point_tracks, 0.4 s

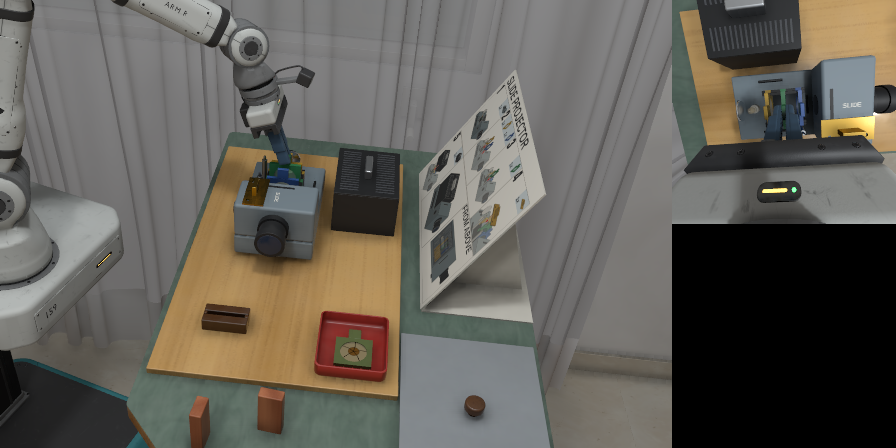R -95 -125 1390, 26 79 56, -9 60 -80, 5. Camera 1746, 7 -79 -61
0: (262.2, 96.8, 1.323)
1: (283.8, 151.1, 1.400)
2: (281.9, 158.3, 1.380)

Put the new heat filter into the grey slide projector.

0: (261.9, 104.6, 1.332)
1: (283.2, 158.9, 1.407)
2: (281.7, 164.7, 1.391)
